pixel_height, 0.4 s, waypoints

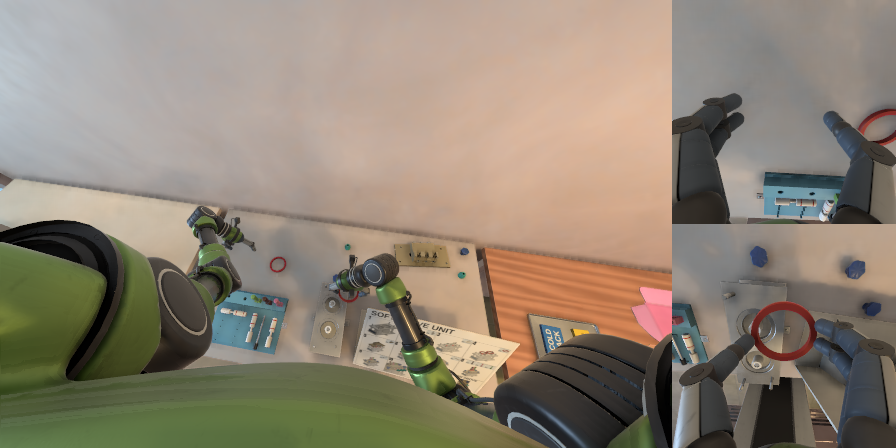R 45 784 194, -1 100 0, 100 1 1, 66, tips 0 -42 146, 12 41 146, -12 41 147. L -423 925 424, 0 100 0, 99 0 -16, 90, tips 0 54 145, 12 -53 147, -12 -53 147. Base. Camera 972, 0 86 51, 100 0 0

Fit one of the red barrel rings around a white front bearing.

R338298162500500500485t500506500i500496500m500497500 L241246046500500500501t500500500i500501500m500500500 B500500500
